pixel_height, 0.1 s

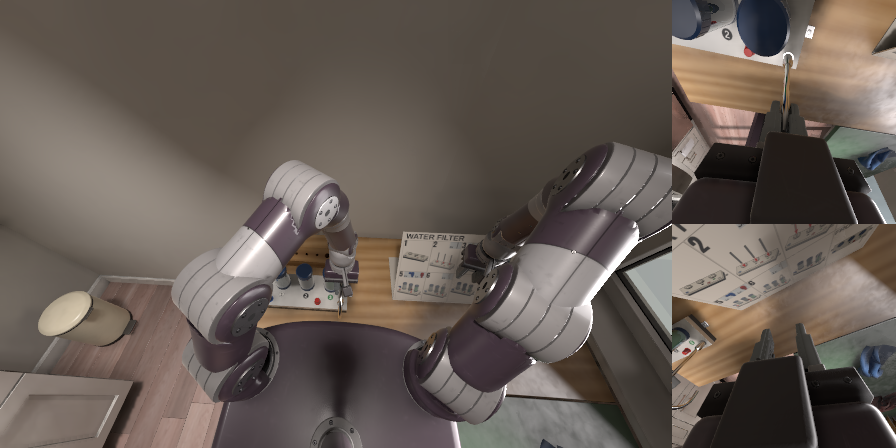R 389 654 291, 0 100 1, 95 0 -32, 34. L 15 723 273, -1 98 -20, 100 0 -5, 13. Base. Camera 937, 0 81 59, 100 0 0

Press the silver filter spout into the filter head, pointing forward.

R466274283 L340289208500500500487 B500500500
